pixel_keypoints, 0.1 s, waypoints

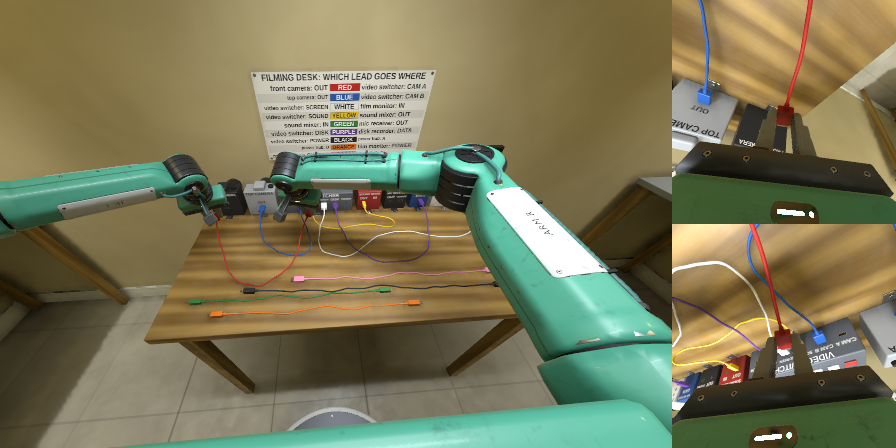R -87 -43 716, 12 38 92, -97 -17 19, 20. L -376 -28 694, -18 40 90, -91 28 -30, 20. Base. Head -4 43. Camera 561, 0 -73 -69

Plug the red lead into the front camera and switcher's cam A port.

R455450516468478518462477511 L364455523377485526383483516
